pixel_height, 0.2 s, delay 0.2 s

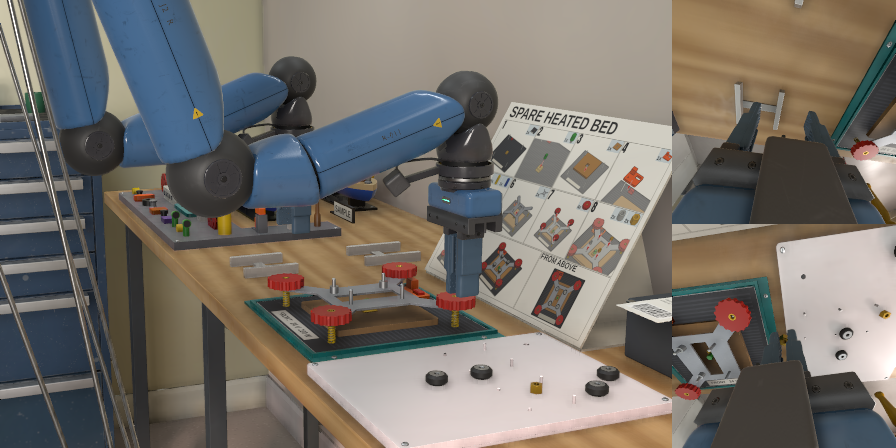R 155 330 1222, 0 100 0, 43 0 -90, 12. L -69 329 1608, -1 100 1, 37 1 -93, 64. Base. Camera 405, 0 20 98, 100 0 0

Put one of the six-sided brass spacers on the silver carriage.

R419267074501504501489 L292220075 B500500500
